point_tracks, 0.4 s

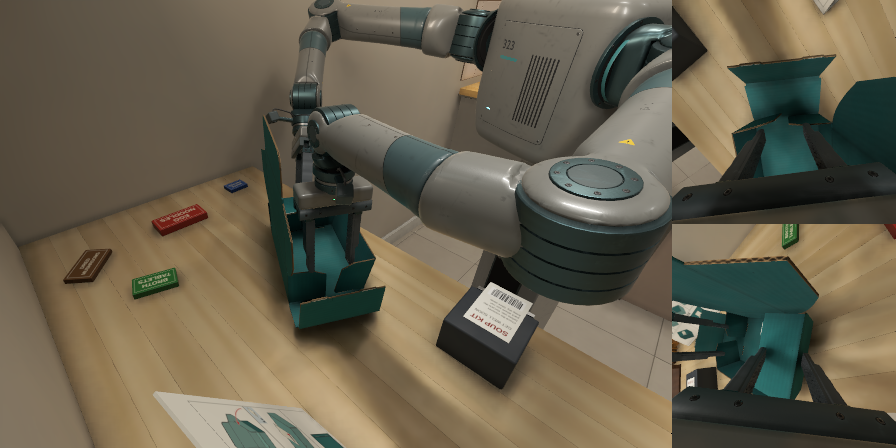R -82 -58 836, -3 100 -6, -28 5 96, 65. L -11 71 660, -4 82 56, -94 15 -29, 69. Base. Camera 1405, 2 -82 -57
0: (303.4, 151.5, 0.844)
1: (305.1, 197.2, 0.796)
2: (298.7, 201.3, 0.877)
10: (331.6, 206.8, 0.592)
11: (307.3, 263.5, 0.647)
12: (350.8, 255.1, 0.673)
base: (0.000, 0.000, 0.000)

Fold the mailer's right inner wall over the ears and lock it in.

0: (296.4, 150.7, 0.836)
1: (303.8, 195.6, 0.784)
2: (297.5, 201.7, 0.870)
10: (330.2, 211.7, 0.596)
11: (307.3, 267.7, 0.652)
12: (351.0, 258.4, 0.677)
